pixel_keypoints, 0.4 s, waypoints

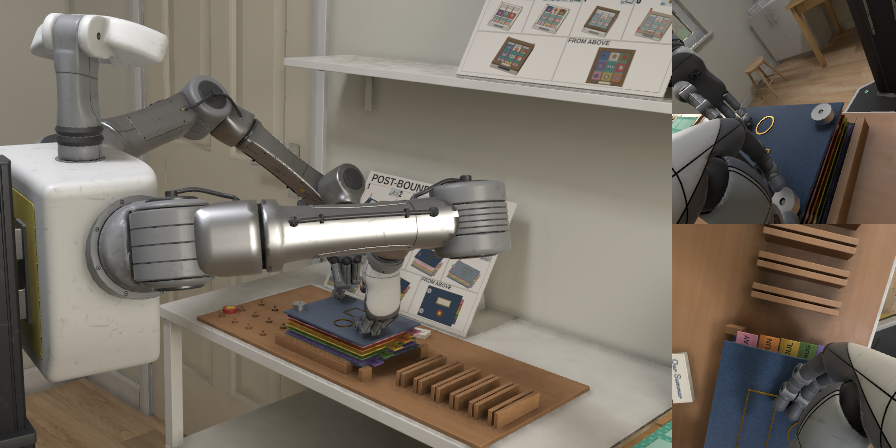R 61 148 1690, -33 20 92, 13 98 -17, 39, tips 14 23 134, 25 78 136, 6 78 136, -11 79 131. L 6 144 1836, -1 97 26, -9 -26 96, 9, tips 17 -33 122, 18 -68 124, 7 -48 68, -11 -47 60. Base. Camera 697, 3 -97 -26

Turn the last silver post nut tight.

R556612500528594501534650501t500500500i500500500m501523501r500499500 L505521501505603497500607504t501489496i502511495m500500500r500501500 B500500500
